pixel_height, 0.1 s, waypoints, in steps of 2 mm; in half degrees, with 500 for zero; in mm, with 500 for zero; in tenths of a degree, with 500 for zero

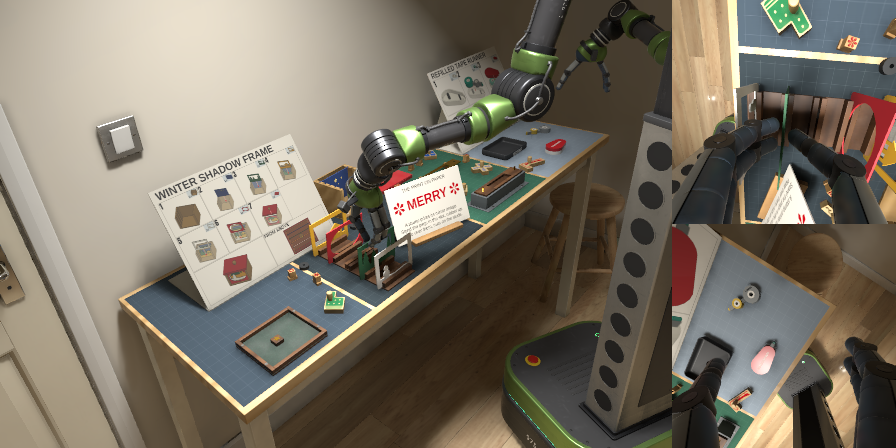R 767 574 1743, -4 99 12, 98 6 -17, 126, tips 0 -75 146, 12 74 147, -12 74 147. L 19 665 1056, 5 100 -5, -69 7 72, 10, tips 0 13 146, 12 -14 147, -12 -14 147. Base. Camera 1590, -5 51 86, 100 9 0

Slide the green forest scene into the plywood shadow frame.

R582085508500500500500 L367240459500501500490t500494500i500506500m500505500 B500500500
